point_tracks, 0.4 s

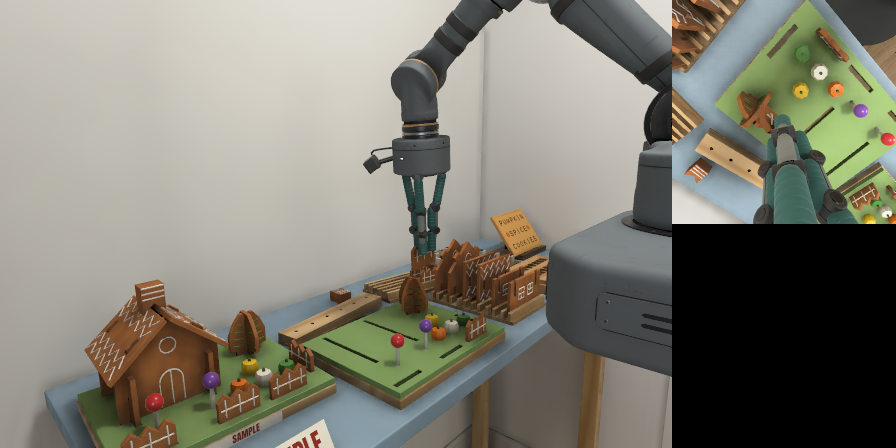R 164 39 840, 8 96 26, 64 15 -76, 13. Base. Camera 381, -4 -98 -19
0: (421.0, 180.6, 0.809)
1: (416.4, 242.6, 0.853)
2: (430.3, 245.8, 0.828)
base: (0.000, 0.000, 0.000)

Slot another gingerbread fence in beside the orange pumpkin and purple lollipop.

0: (440.1, 193.8, 0.715)
1: (436.3, 262.9, 0.758)
2: (450.6, 266.2, 0.737)
